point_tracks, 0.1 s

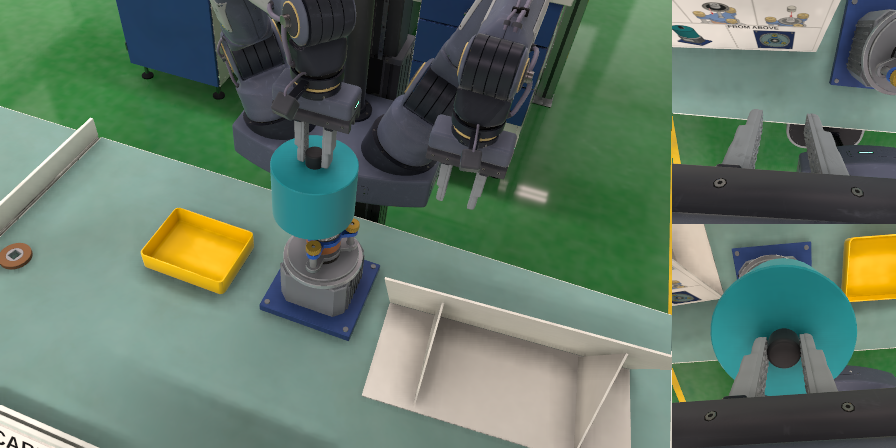R -31 -101 890, -5 67 74, -94 -29 20, 27. L 181 -43 912, -5 66 75, -94 -29 20, 36. Base. Camera 916, 4 -67 -74
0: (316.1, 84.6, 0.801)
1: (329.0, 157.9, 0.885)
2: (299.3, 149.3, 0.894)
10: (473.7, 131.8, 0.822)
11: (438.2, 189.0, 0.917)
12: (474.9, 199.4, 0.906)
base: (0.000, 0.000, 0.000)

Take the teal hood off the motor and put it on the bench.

0: (279.9, 75.9, 0.817)
1: (287.7, 146.2, 0.904)
2: (275.3, 142.6, 0.908)
10: (434.5, 130.5, 0.829)
11: (403.2, 187.4, 0.924)
12: (439.1, 197.8, 0.913)
